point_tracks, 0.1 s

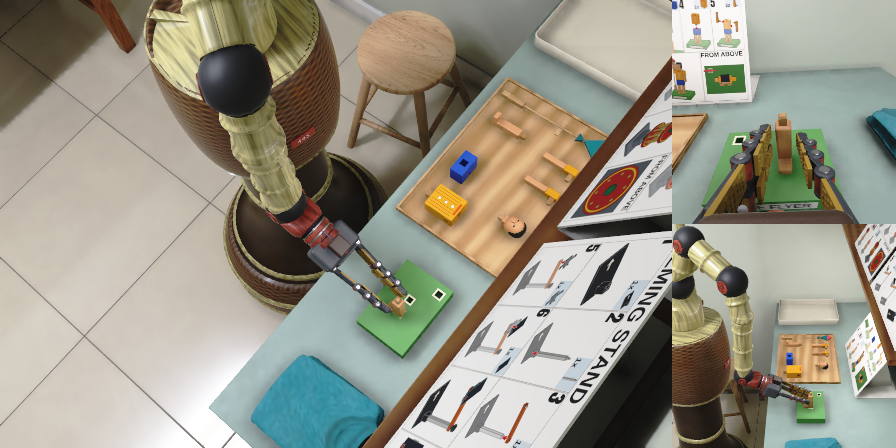R 105 145 1528, 74 67 7, -64 73 -24, 31. Base. Camera 1541, -12 -41 -91
0: (343.5, 255.3, 1.519)
1: (395.9, 286.2, 1.534)
2: (379.8, 305.4, 1.522)
base: (0.000, 0.000, 0.000)

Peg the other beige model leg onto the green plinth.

0: (335.1, 247.8, 1.517)
1: (387.6, 278.8, 1.531)
2: (371.5, 298.0, 1.519)
